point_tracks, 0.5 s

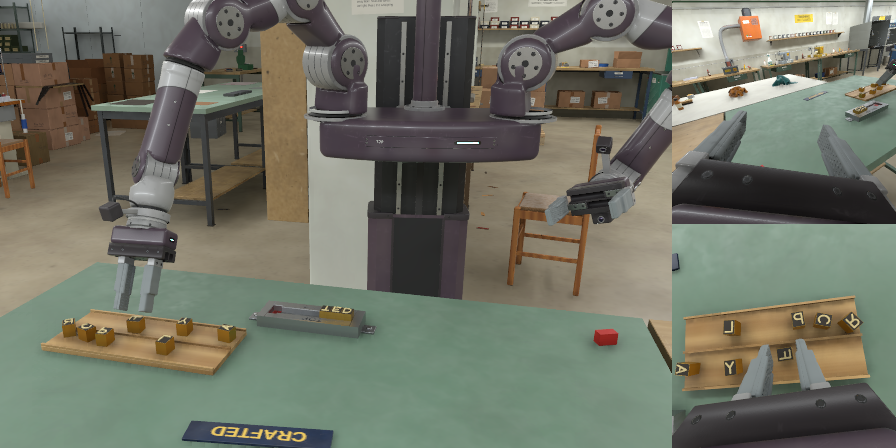R -325 128 932, -9 97 -21, -98 -5 18, 32. L 411 -20 969, -63 31 -72, -72 11 68, 94. Base. Camera 1312, 0 -95 -31
0: (145.0, 229.9, 0.957)
1: (148.0, 304.0, 0.927)
2: (118.0, 301.5, 0.936)
10: (602.6, 192.0, 1.055)
11: (548.0, 215.3, 1.008)
12: (617.2, 206.8, 0.930)
base: (0.000, 0.000, 0.000)

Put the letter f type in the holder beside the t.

0: (146.8, 240.0, 0.962)
1: (149.7, 314.1, 0.932)
2: (120.0, 311.4, 0.941)
10: (602.5, 192.0, 1.055)
11: (547.9, 215.3, 1.008)
12: (617.1, 206.7, 0.930)
base: (0.000, 0.000, 0.001)
